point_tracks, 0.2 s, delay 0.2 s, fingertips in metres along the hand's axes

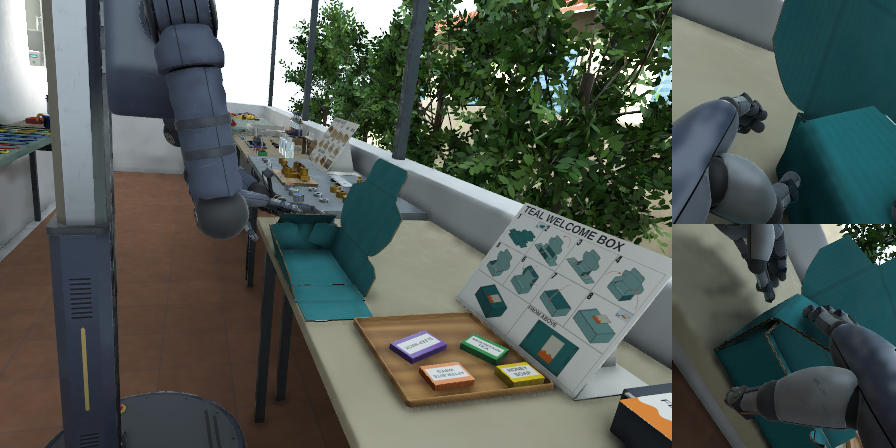R -180 26 1151, 35 93 11, 79 -36 49, 96, tips 52 29 120, 26 141 100, 10 156 99, -17 144 99, -40 123 85. L -70 17 1271, 35 66 -66, -92 14 -36, 64, tips 17 -41 119, 12 -121 113, -2 -118 123, -15 -122 115, -32 -112 97. Base. Camera 1234, 11 -95 -28
0: (247.5, 189.3, 1.138)
1: (244.9, 241.8, 1.123)
2: (284.2, 224.9, 1.180)
3 thumb: (0.052, 0.029, 0.120)
4 index: (0.026, 0.141, 0.100)
5 middle: (0.010, 0.156, 0.099)
6 ring: (-0.017, 0.144, 0.099)
7 little: (-0.040, 0.123, 0.085)
10: (297.8, 202.1, 1.351)
11: (296.3, 231.0, 1.257)
12: (324.2, 226.8, 1.286)
13 thumb: (0.017, -0.041, 0.119)
14 index: (0.012, -0.121, 0.113)
15 middle: (-0.002, -0.118, 0.123)
16 ring: (-0.015, -0.122, 0.115)
17 little: (-0.032, -0.112, 0.097)
base: (0.000, 0.000, 0.000)

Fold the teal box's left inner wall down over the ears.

0: (247.6, 189.4, 1.137)
1: (244.9, 241.9, 1.122)
2: (284.2, 225.1, 1.180)
3 thumb: (0.050, 0.030, 0.120)
4 index: (0.027, 0.141, 0.100)
5 middle: (0.010, 0.156, 0.098)
6 ring: (-0.017, 0.144, 0.100)
10: (319.1, 204.2, 1.365)
11: (304.6, 229.5, 1.270)
12: (333.5, 232.6, 1.281)
14 index: (0.011, -0.121, 0.113)
15 middle: (-0.001, -0.117, 0.124)
16 ring: (-0.014, -0.122, 0.115)
